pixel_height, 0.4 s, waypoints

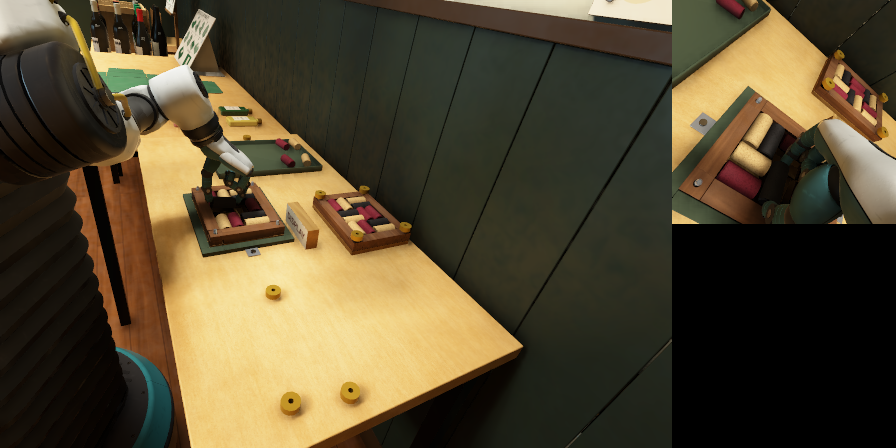R -173 382 654, -15 99 -8, 87 17 46, 28, tips 15 17 124, 15 74 125, 7 45 63, -10 43 56, -22 42 51. Base. Camera 430, 8 53 84, 99 -15 0

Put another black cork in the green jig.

R224200038499501501486t501520496i502481495m500500500r500499500l500500500 B500500500
